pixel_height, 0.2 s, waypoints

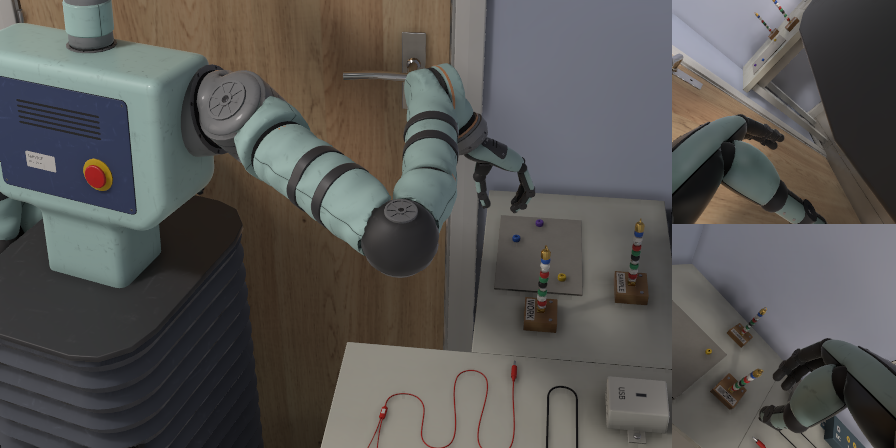R 203 882 1311, 0 100 0, 99 0 -17, 28, tips 12 19 105, 20 60 105, 5 60 105. L -328 1021 1591, 0 100 0, -100 0 0, 81, tips 13 10 103, 18 -89 104, 3 -90 105. Base. Camera 1102, -2 57 82, 100 4 0

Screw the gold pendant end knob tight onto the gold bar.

done
